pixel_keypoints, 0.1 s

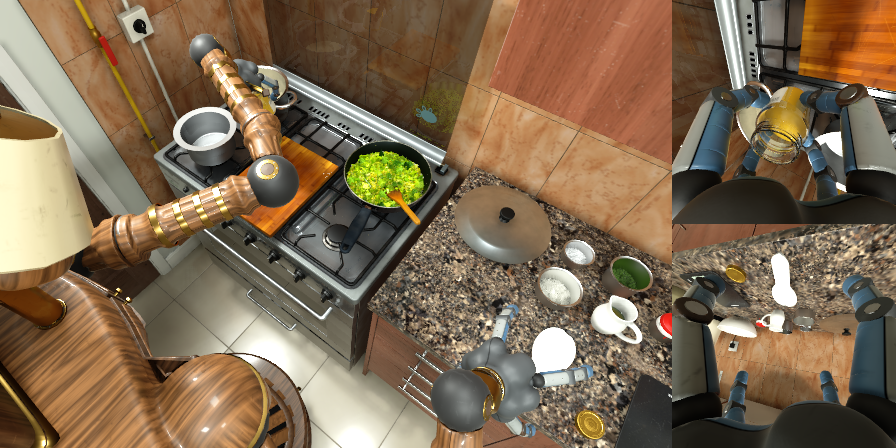R 354 278 782, 64 12 76, -6 -98 20, 195, tips 0 -110 179, 109 0 179, 0 109 179, -109 0 179. L -236 -384 1269, 29 15 94, 23 95 -22, 65, tips 0 44 178, 40 0 178, -1 -41 178, -44 1 178. Camera 1946, -1 -55 -83

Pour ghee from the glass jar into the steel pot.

R661730499690803500674629500t500500500i500500500m500500500r500500500 L399279523424315523419285516t500470486i456499475m503545473r546497475
